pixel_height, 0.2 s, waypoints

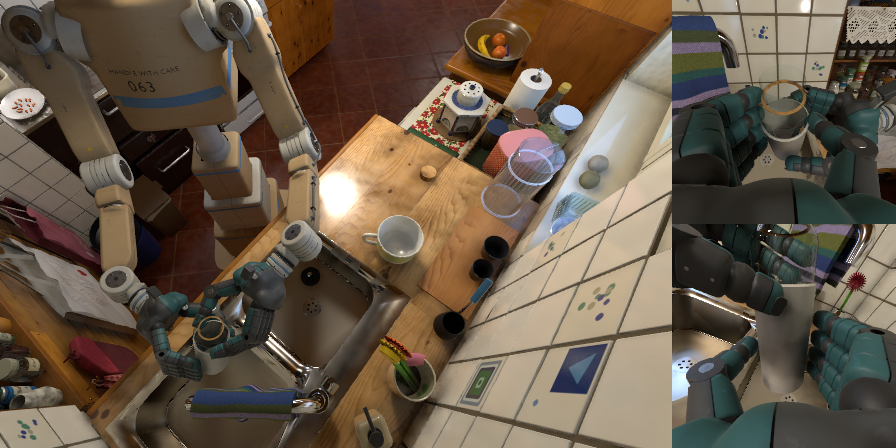R -306 791 69, 84 12 -53, -46 -34 -82, 77, tips 0 -52 180, 43 50 183, 14 50 183, -14 50 183, -43 50 183. L -264 720 92, -66 15 -73, -74 -2 67, 59, tips 0 45 180, 43 -40 183, 14 -40 183, -14 -40 183, -43 -40 183. Camera 909, -1 90 44, 100 2 0

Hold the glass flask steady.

R208347118500501500471t500509500i500493500m500493500r500493500l500493500 L216332191500500499485t500480496i500510498m500510498r500510498l500510498
